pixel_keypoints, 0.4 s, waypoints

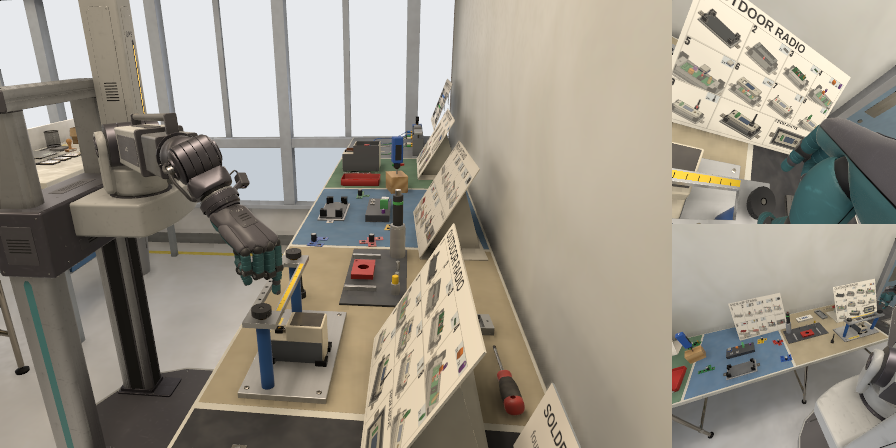R -125 98 836, 3 94 34, 82 17 -54, 26, tips 15 16 122, 15 79 123, 7 36 86, -8 31 78, -18 32 70. Base. Camera 587, -3 -94 -34

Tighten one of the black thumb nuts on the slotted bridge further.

R418504504413604493437604516t500500500i501499500m500500499r500499499l501500501 B500500500
